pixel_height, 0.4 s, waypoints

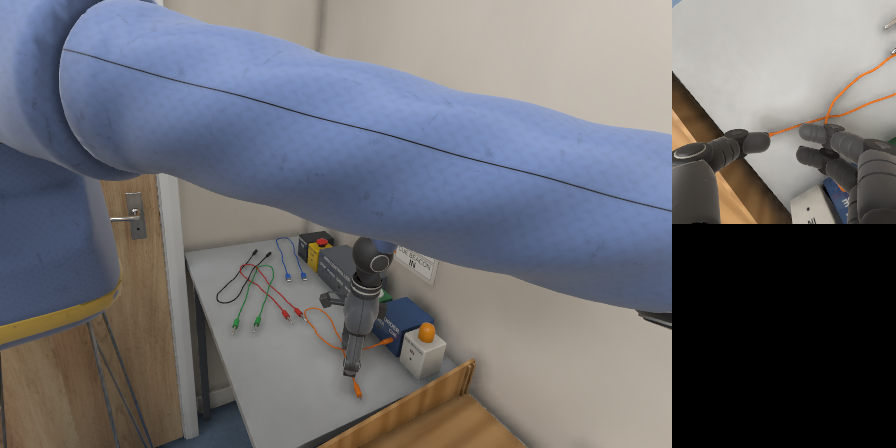R 81 550 598, -5 100 6, 12 -5 99, 31, tips 0 -27 158, 15 26 160, -15 26 160. Base. Camera 612, 3 37 93, 100 -9 0

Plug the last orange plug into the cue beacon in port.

R356364060493575499492t500504500i500496500m500496500 B500500500
